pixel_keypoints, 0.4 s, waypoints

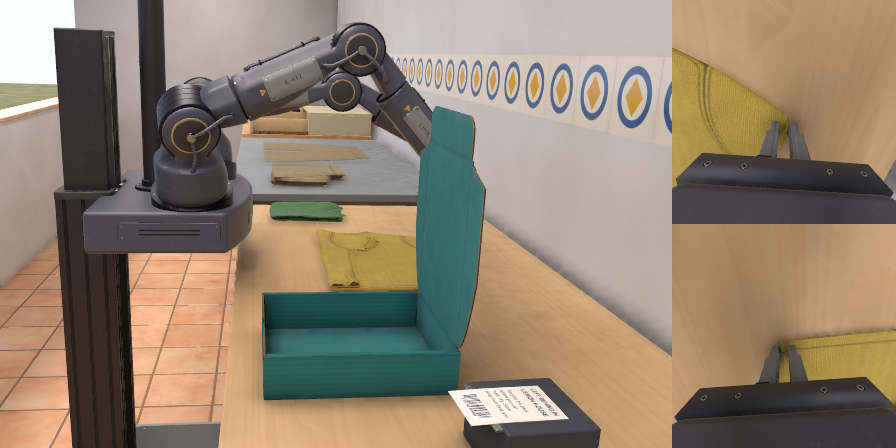R 231 116 1368, -3 97 25, -99 0 -12, 12. L 283 39 1678, -3 97 25, 99 0 12, 14. Base. Camera 458, 3 -97 -25

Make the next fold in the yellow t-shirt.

R612499500613583499601583500 L611454500612523500602523500 B500500500
